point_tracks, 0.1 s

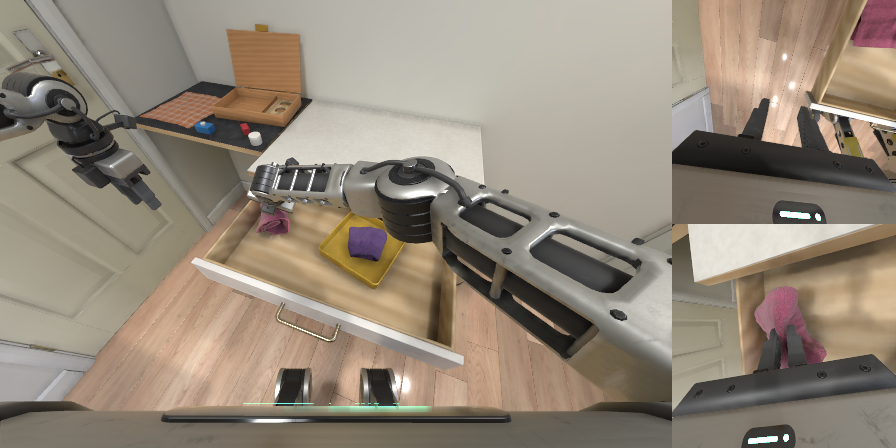R -172 -57 646, -19 11 98, 94 32 15, 10. L -416 -51 487, 0 62 79, 95 26 -20, 40. Base. Head 0 52. Camera 571, 0 -62 -79
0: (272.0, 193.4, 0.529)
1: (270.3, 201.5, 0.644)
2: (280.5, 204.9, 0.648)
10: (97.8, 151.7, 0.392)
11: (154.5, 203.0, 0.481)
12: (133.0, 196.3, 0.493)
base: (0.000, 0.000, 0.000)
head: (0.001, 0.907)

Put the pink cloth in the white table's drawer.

0: (278.8, 197.3, 0.538)
1: (280.3, 208.3, 0.655)
2: (288.6, 210.9, 0.656)
head: (-0.001, 0.906)
